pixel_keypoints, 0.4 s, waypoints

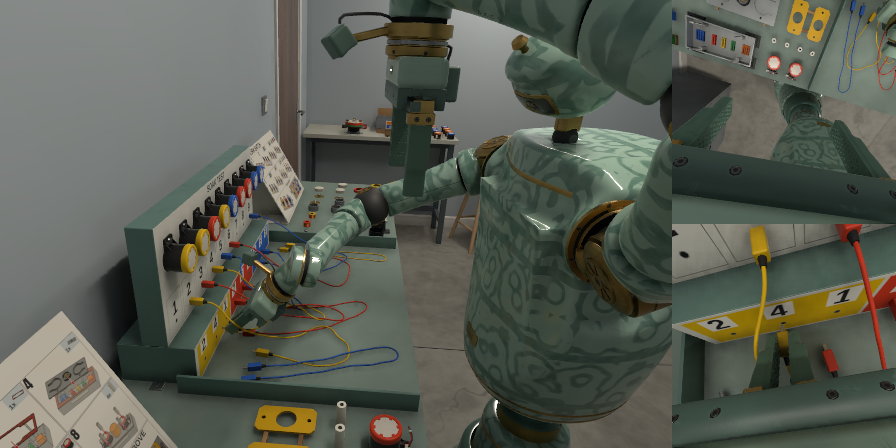R -216 213 936, -73 62 30, 7 -38 92, 12. L 79 -63 505, -3 92 38, 0 -38 93, 110. Base. Camera 620, 4 -93 -38

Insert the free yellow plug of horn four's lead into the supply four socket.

R435611508396662514398654502 L578250500 B500500500
